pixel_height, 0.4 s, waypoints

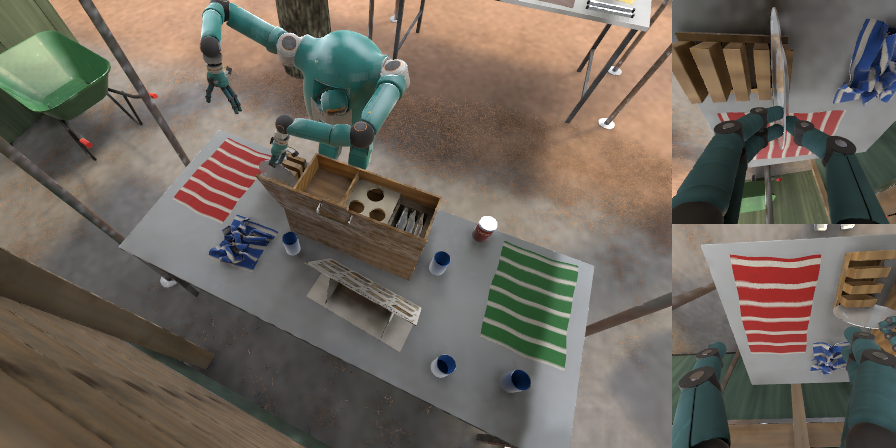R -509 1018 1160, -9 98 -17, 90 0 -43, 126, tips 0 -75 146, 12 74 147, -12 74 147. L -301 1180 969, -32 95 -3, -42 -17 -89, 0, tips 0 8 145, 12 -7 146, -12 -7 147. Base. Camera 1382, -3 87 49, 100 3 0

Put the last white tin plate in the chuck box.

R222103365 L267137364501499500500t500473483i500521489m500523488
